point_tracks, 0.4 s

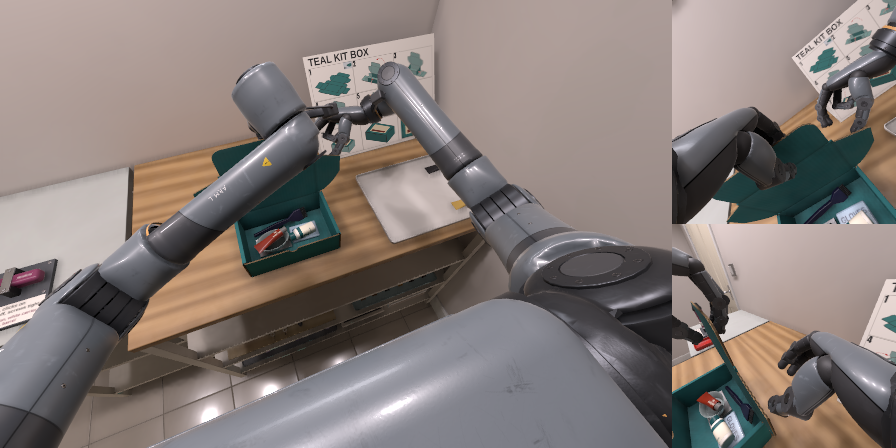R -33 -187 688, -46 83 31, -77 -55 32, 42, tips 16 18 124, 26 76 125, 6 76 124, -13 40 67. L -115 -160 575, -3 48 88, 35 83 -44, 16, tips 17 -30 123, 25 -63 125, 6 -64 125, -14 -63 121. Base. Camera 1498, 0 -55 -84
0: (344.2, 102.4, 0.651)
1: (331.3, 154.4, 0.678)
2: (312.6, 143.1, 0.698)
3: (0.016, 0.018, 0.124)
4: (0.026, 0.076, 0.125)
5: (0.006, 0.076, 0.124)
6: (-0.013, 0.040, 0.067)
10: (269.9, 96.6, 0.470)
11: (282.6, 153.2, 0.567)
12: (278.0, 141.0, 0.583)
13: (0.017, -0.030, 0.123)
14: (0.025, -0.063, 0.125)
15: (0.006, -0.064, 0.125)
16: (-0.014, -0.063, 0.121)
base: (0.000, 0.000, 0.000)

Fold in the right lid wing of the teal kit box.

0: (344.4, 102.3, 0.651)
1: (331.5, 154.3, 0.678)
2: (312.7, 143.0, 0.698)
6: (-0.013, 0.041, 0.066)
10: (269.7, 96.8, 0.470)
11: (281.4, 150.6, 0.571)
12: (278.9, 143.9, 0.579)
13: (0.019, -0.052, 0.116)
14: (0.024, -0.049, 0.120)
15: (0.006, -0.056, 0.122)
16: (-0.013, -0.057, 0.121)
